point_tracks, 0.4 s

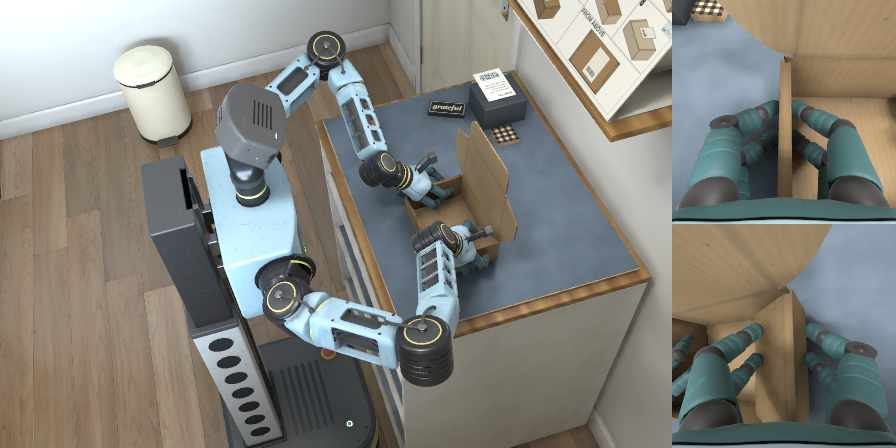R 312 56 1643, 53 9 85, 29 91 -28, 41, tips 19 -28 131, 19 29 131, -19 30 131, -19 -32 131. L 263 -79 1784, 76 21 62, 30 73 -61, 5, tips 18 11 130, 19 -10 129, -19 -10 129, -19 10 129. Base. Camera 1422, -10 -61 -78
0: (452.3, 244.3, 1.541)
1: (468.3, 235.4, 1.651)
2: (477.6, 260.3, 1.634)
3: (0.019, -0.028, 0.131)
4: (0.019, 0.029, 0.131)
5: (-0.019, 0.030, 0.131)
6: (-0.019, -0.032, 0.131)
10: (407.8, 178.8, 1.710)
11: (443.7, 194.4, 1.777)
12: (439.8, 187.3, 1.792)
13: (0.018, 0.011, 0.130)
14: (0.019, -0.010, 0.129)
15: (-0.019, -0.010, 0.129)
16: (-0.019, 0.010, 0.129)
base: (0.000, 0.000, 0.000)

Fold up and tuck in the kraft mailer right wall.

0: (447.6, 240.2, 1.575)
1: (471.7, 245.5, 1.673)
2: (479.4, 261.4, 1.648)
3: (0.019, -0.019, 0.131)
4: (0.019, 0.021, 0.131)
6: (-0.019, -0.033, 0.132)
10: (406.8, 182.2, 1.719)
11: (443.7, 195.0, 1.785)
12: (440.6, 189.2, 1.797)
13: (0.019, 0.004, 0.127)
14: (0.019, 0.001, 0.125)
15: (-0.019, 0.000, 0.125)
16: (-0.019, -0.001, 0.125)
